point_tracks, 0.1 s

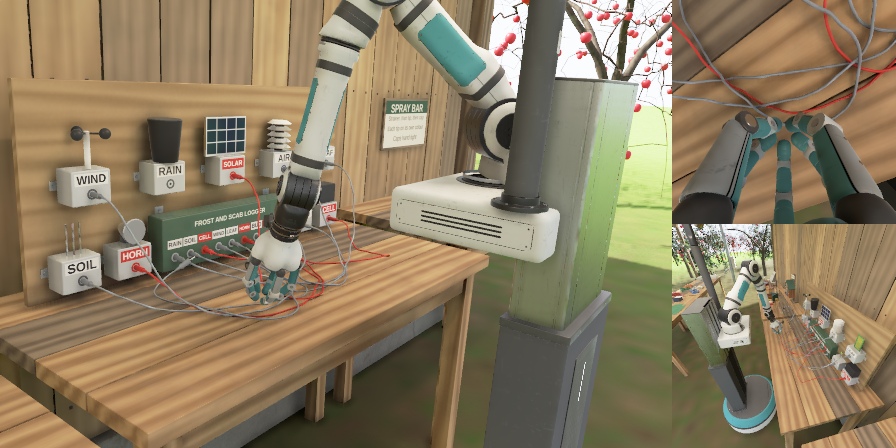R -151 144 1218, -32 83 46, 77 51 -38, 18, tips 0 -18 146, 16 -5 147, 10 14 147, -10 14 147, -16 -5 147. Base. Camera 514, 6 -97 -25
0: (278.6, 245.4, 1.163)
1: (255.9, 287.0, 1.225)
2: (269.3, 297.3, 1.211)
3: (0.000, -0.018, 0.146)
4: (0.016, -0.005, 0.147)
5: (0.010, 0.014, 0.147)
6: (-0.010, 0.014, 0.147)
7: (-0.016, -0.005, 0.147)
base: (0.000, 0.000, 0.000)

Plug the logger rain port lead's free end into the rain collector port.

0: (274.6, 255.9, 1.167)
1: (255.7, 297.8, 1.231)
2: (265.7, 306.0, 1.218)
3: (0.000, -0.014, 0.147)
4: (0.011, -0.003, 0.147)
5: (0.007, 0.010, 0.147)
6: (-0.007, 0.010, 0.147)
7: (-0.011, -0.003, 0.147)
